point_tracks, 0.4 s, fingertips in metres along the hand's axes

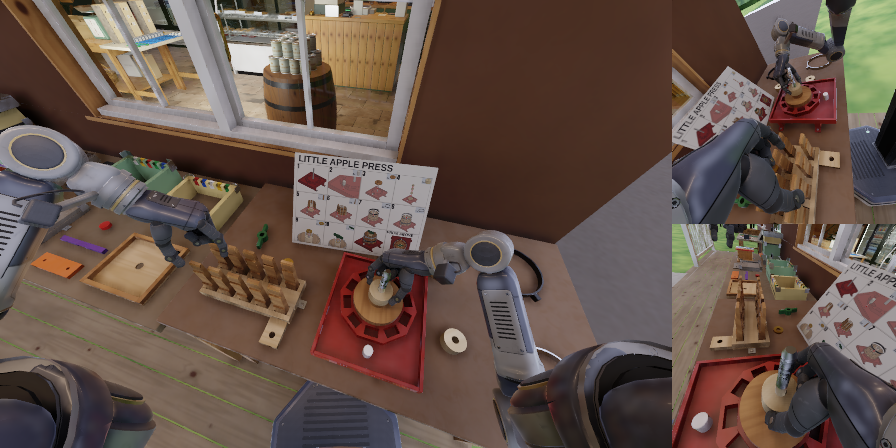R 105 152 525, -35 81 47, -68 -56 47, 35, tips 15 11 124, 15 77 125, 6 45 62, -10 43 56, -22 42 51. L -257 61 429, 6 81 58, -96 21 -19, 42, tips 15 -8 124, 15 -86 126, 6 -43 74, -10 -40 66, -22 -39 60. Base. Camera 640, 0 -65 -76
0: (404.9, 249.1, 0.469)
1: (388.9, 296.3, 0.512)
2: (370.7, 279.9, 0.538)
3 thumb: (0.015, 0.011, 0.124)
4 index: (0.015, 0.077, 0.125)
5 middle: (0.006, 0.045, 0.062)
6 ring: (-0.010, 0.043, 0.056)
7 little: (-0.022, 0.042, 0.051)
10: (169.6, 200.6, 0.359)
11: (183.1, 258.9, 0.423)
12: (217.6, 251.3, 0.435)
13 thumb: (0.015, -0.008, 0.124)
14 index: (0.015, -0.086, 0.126)
15 middle: (0.006, -0.043, 0.074)
16 ring: (-0.010, -0.040, 0.066)
17 little: (-0.022, -0.039, 0.060)
base: (0.000, 0.000, 0.000)

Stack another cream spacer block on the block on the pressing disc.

0: (411.6, 237.4, 0.442)
1: (396.8, 290.8, 0.481)
2: (372.1, 269.3, 0.514)
3 thumb: (0.015, 0.002, 0.124)
4 index: (0.015, 0.090, 0.125)
5 middle: (0.006, 0.044, 0.073)
6 ring: (-0.010, 0.041, 0.063)
7 little: (-0.022, 0.040, 0.056)
10: (169.7, 200.6, 0.359)
11: (183.0, 258.9, 0.423)
12: (217.6, 251.3, 0.435)
15 middle: (0.006, -0.043, 0.073)
17 little: (-0.021, -0.039, 0.060)
